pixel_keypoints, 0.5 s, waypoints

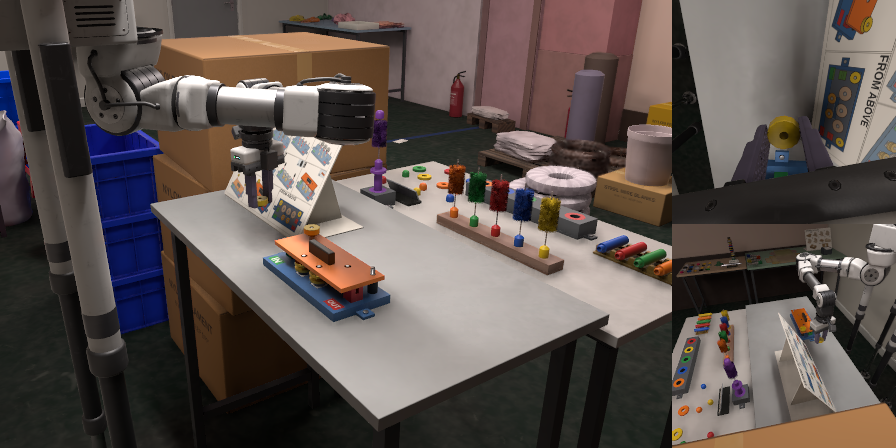R -164 -53 1330, 0 92 38, 65 -29 70, 32. Base. Camera 550, 0 -93 -38

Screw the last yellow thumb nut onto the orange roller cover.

R475395387476488397477481385 B500500500
